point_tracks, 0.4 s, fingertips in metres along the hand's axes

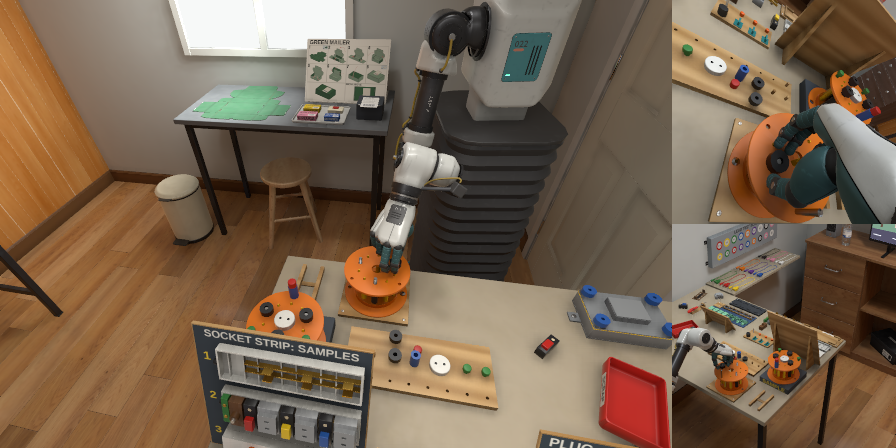R 133 83 776, 3 75 66, -48 59 -65, 30, tips 15 24 124, 24 69 125, 6 69 125, -10 42 59, -22 41 53. Base. Camera 685, -4 -76 -65
0: (399.1, 219.5, 0.697)
1: (398.1, 252.8, 0.792)
2: (389.9, 267.4, 0.760)
3 thumb: (0.015, 0.024, 0.124)
4 index: (0.024, 0.069, 0.125)
5 middle: (0.006, 0.069, 0.125)
6 ring: (-0.010, 0.042, 0.059)
7 little: (-0.022, 0.041, 0.053)
base: (0.000, 0.000, 0.000)

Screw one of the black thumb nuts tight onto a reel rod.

0: (398.5, 218.7, 0.699)
1: (389.4, 251.8, 0.795)
2: (398.6, 267.5, 0.758)
6 ring: (-0.010, 0.040, 0.065)
7 little: (-0.022, 0.040, 0.058)
